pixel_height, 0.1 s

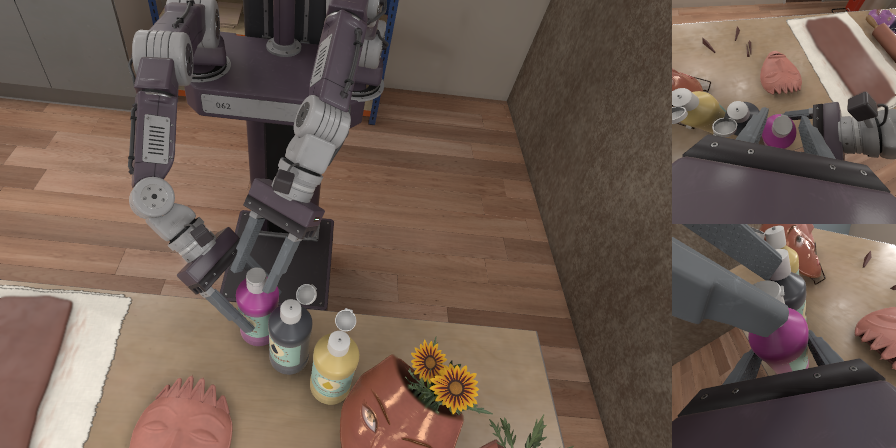R -68 750 427, 69 62 -38, -49 1 -87, 72. L -72 642 426, -35 77 -53, -84 0 55, 54. Camera 836, 7 76 64, 100 -9 0

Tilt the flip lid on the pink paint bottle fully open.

R259306086500500500490 L254273194500500500460
